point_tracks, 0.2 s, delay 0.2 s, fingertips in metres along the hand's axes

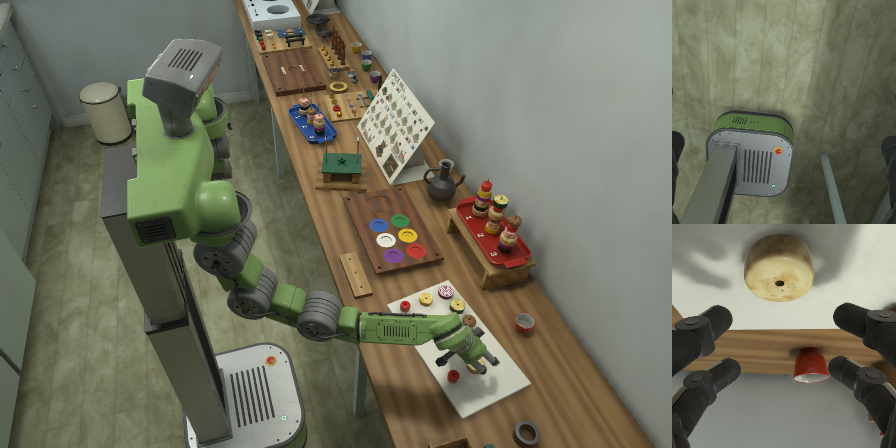R 389 348 1356, 52 39 76, -45 -63 63, 59, tips 19 -38 147, 18 37 147, -18 37 146, -18 -37 146. L -493 -375 1970, 0 70 71, 93 -26 26, 126, tips 18 74 147, 18 -74 147, -18 -74 147, -18 74 147. Base. Camera 2141, 0 -70 -71
0: (464.5, 342.1, 1.265)
1: (488.0, 363.3, 1.331)
2: (469.5, 340.1, 1.381)
3 thumb: (0.019, -0.038, 0.147)
4 index: (0.018, 0.037, 0.147)
5 middle: (-0.018, 0.037, 0.146)
6 ring: (-0.018, -0.037, 0.146)
10: (203.8, 100.8, 1.884)
11: (227.8, 123.6, 1.989)
12: (190.8, 131.6, 1.950)
13 thumb: (0.018, 0.074, 0.147)
14 index: (0.018, -0.074, 0.147)
15 middle: (-0.018, -0.074, 0.147)
16 ring: (-0.018, 0.074, 0.147)
base: (0.000, 0.000, 0.000)

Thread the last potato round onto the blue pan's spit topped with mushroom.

0: (465.2, 350.1, 1.298)
1: (484.6, 366.2, 1.374)
2: (473.0, 351.4, 1.406)
3 thumb: (0.019, -0.027, 0.147)
4 index: (0.018, 0.027, 0.147)
5 middle: (-0.018, 0.027, 0.146)
6 ring: (-0.018, -0.027, 0.146)
10: (204.0, 100.8, 1.884)
11: (227.9, 123.6, 1.989)
12: (191.0, 131.6, 1.950)
